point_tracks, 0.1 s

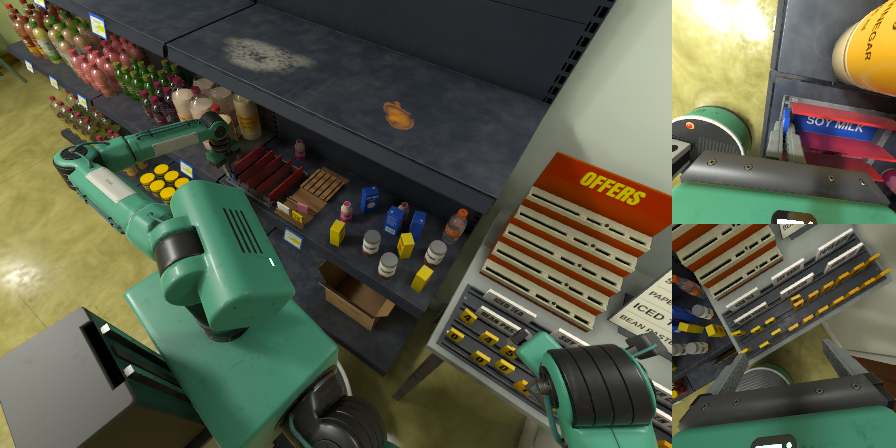R 331 237 507, 34 36 87, 54 68 -49, 110. L -393 -191 1197, -1 59 81, 59 -64 48, 5. Base. Camera 916, 2 -59 -81
0: (566.8, 377.8, 0.402)
1: (511.5, 338.0, 0.539)
2: (582.8, 413.5, 0.475)
10: (220.8, 146.3, 1.100)
11: (232.1, 169.7, 1.202)
12: (227.1, 173.5, 1.191)
base: (0.000, 0.000, 0.000)

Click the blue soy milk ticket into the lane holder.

0: (566.9, 378.0, 0.402)
1: (511.5, 338.0, 0.539)
2: (582.7, 413.7, 0.475)
10: (221.0, 146.9, 1.101)
11: (231.8, 170.5, 1.203)
12: (227.8, 173.6, 1.193)
